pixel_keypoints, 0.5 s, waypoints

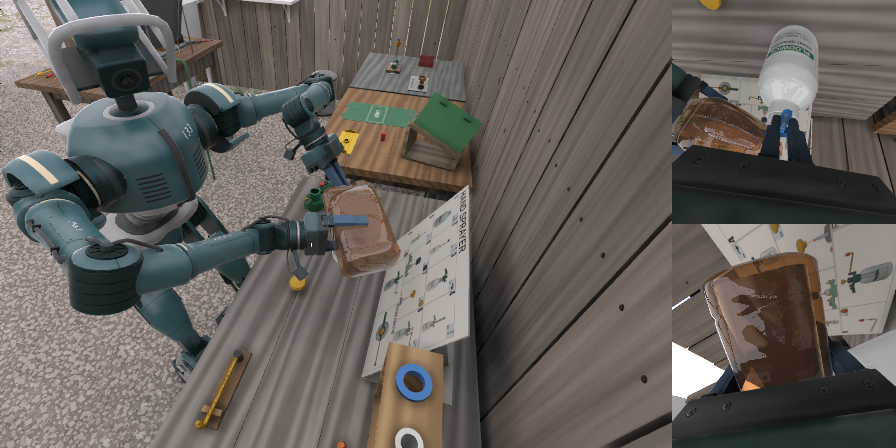R 50 20 752, 99 -4 14, -10 54 84, 90. L 17 -97 861, 51 80 32, 49 -57 66, 11. Base. Camera 746, 3 -74 -68

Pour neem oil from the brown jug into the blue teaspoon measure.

R468514499525492504518527493 L481381499507440495504445504 B499500500
